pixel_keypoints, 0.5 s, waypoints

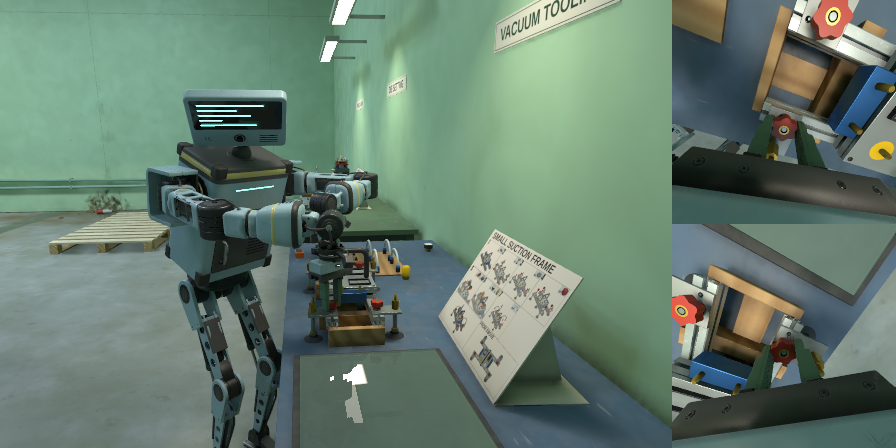R -12 206 1120, 0 98 19, -73 13 -67, 30. L -40 135 1461, 1 98 21, 21 20 -96, 30. Base. Camera 529, -1 -98 -20

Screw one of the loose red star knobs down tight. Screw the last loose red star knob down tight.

R494550500498615489491618511 L487506500487559510488556490 B500500500
